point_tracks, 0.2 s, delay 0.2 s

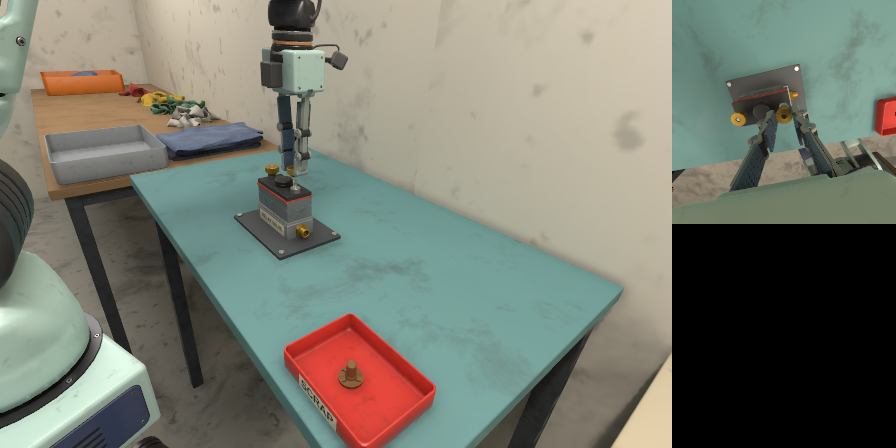R -75 -114 653, -4 88 47, 64 38 -66, 26. Base. Camera 1220, 3 -88 -47
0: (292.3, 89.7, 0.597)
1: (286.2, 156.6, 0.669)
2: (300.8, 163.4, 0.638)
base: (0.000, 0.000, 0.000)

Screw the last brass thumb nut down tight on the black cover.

0: (292.6, 92.4, 0.599)
1: (287.7, 159.0, 0.670)
2: (300.7, 165.1, 0.643)
